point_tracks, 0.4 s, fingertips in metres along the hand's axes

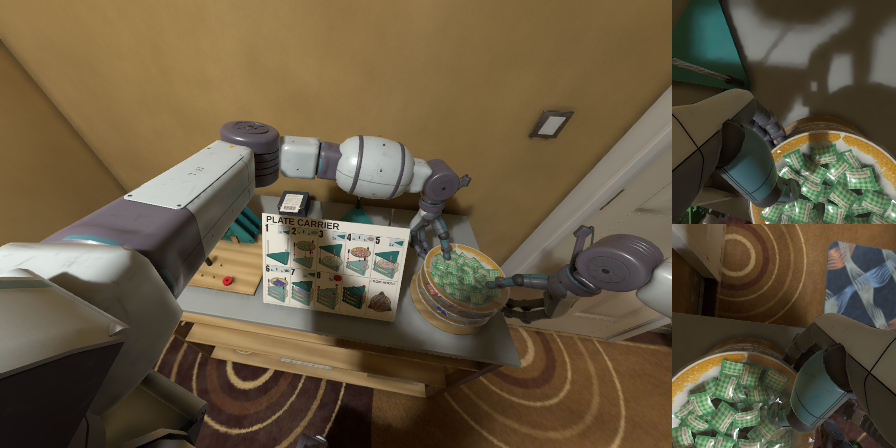R 439 190 601, -57 21 79, 58 78 22, 48, tips 22 24 153, 30 92 155, 6 93 154. L 313 91 698, 39 92 10, 39 -7 -92, 49, tips 21 -23 154, 30 -92 155, 6 -92 154. Base. Head 22 46. Camera 707, 0 -70 -72
0: (560.2, 296.0, 0.506)
1: (493.4, 284.5, 0.593)
2: (504.2, 302.7, 0.608)
3 thumb: (0.022, 0.024, 0.153)
4 index: (0.030, 0.092, 0.155)
5 middle: (0.006, 0.093, 0.154)
10: (421.9, 216.9, 0.686)
11: (444.6, 252.9, 0.666)
12: (427.0, 251.7, 0.729)
13 thumb: (0.021, -0.023, 0.154)
14 index: (0.030, -0.092, 0.155)
15 middle: (0.006, -0.092, 0.154)
base: (0.000, 0.000, 0.000)
head: (0.384, 0.798)

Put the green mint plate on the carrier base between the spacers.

0: (560.4, 295.9, 0.506)
1: (494.5, 286.0, 0.595)
2: (503.5, 301.1, 0.607)
3 thumb: (0.022, 0.029, 0.153)
4 index: (0.030, 0.085, 0.155)
5 middle: (0.006, 0.086, 0.154)
10: (421.8, 216.8, 0.686)
11: (442.7, 252.7, 0.672)
12: (428.5, 251.8, 0.723)
13 thumb: (0.021, -0.031, 0.154)
14 index: (0.030, -0.085, 0.155)
15 middle: (0.006, -0.085, 0.154)
